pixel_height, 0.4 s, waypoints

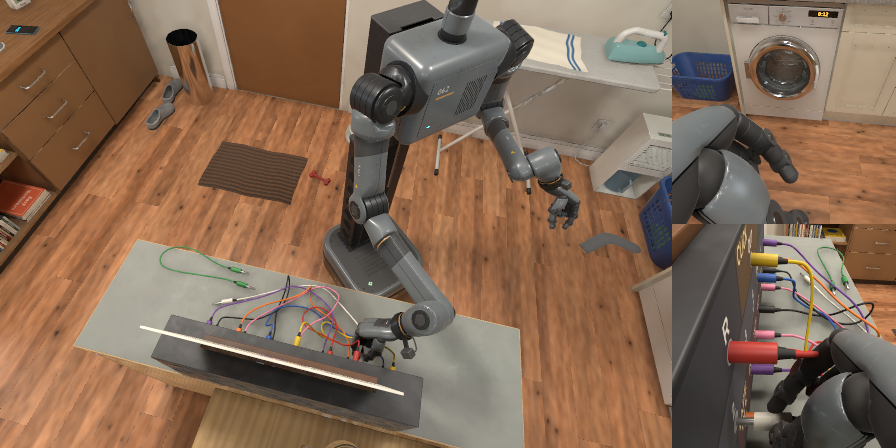R 115 964 198, -17 86 -47, -84 12 53, 0, tips 13 38 123, 25 58 125, 6 45 64, -14 43 56. L 727 909 581, -1 82 -57, -97 -14 -19, 12, tips 17 -27 123, 25 -66 125, 6 -44 75, -13 -40 67. Base. Camera 1076, 4 85 52, 100 -5 0

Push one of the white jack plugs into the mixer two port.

R362357112499499497500t506521492i498476489m500500500r500500500 L558224167500500500500t500501500i500500500m500500499r500500500 B500500500
